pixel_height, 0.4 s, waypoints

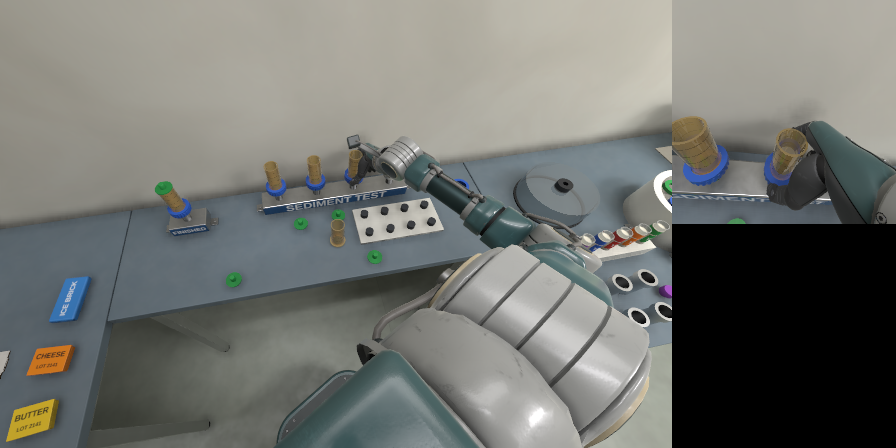R 50 614 557, -43 90 4, 11 0 99, 47, tips 15 14 124, 25 74 126, 6 77 126, -10 40 63, -21 39 57. Base. Head -38 58. Camera 708, 0 85 53, 100 0 0

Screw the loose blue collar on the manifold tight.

R354172094499596500485t500516498i498491498m500489497r500500495l500500496 B500500500
